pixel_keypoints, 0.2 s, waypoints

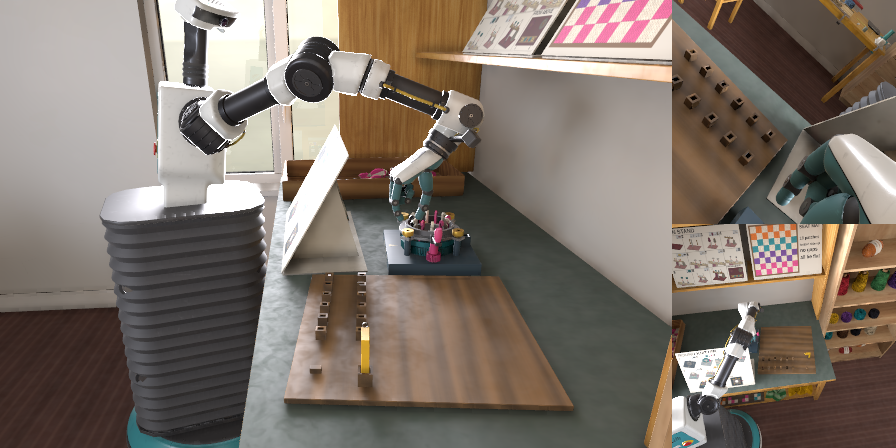R 154 -20 1024, 2 94 34, -98 8 -16, 13, tips 15 27 124, 15 67 125, 6 44 74, -10 41 66, -22 39 60. Base. Camera 477, -2 -94 -34

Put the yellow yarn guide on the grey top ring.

R574400499582483500563485499t500499500i500500500m500500500r500500500l500500499 B471374433
